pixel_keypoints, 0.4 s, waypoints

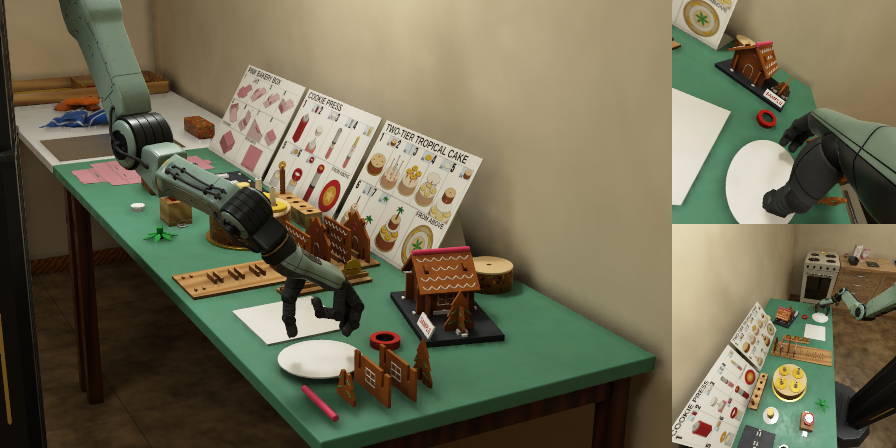R -30 185 1907, 1 95 32, 99 -6 14, 77, tips 19 8 149, 31 104 150, 8 104 150, -13 48 80. Base. Camera 855, 0 -95 -32

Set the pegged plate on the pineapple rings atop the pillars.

R481558500451654500514647501t500487499i500516496m500509498r500500507
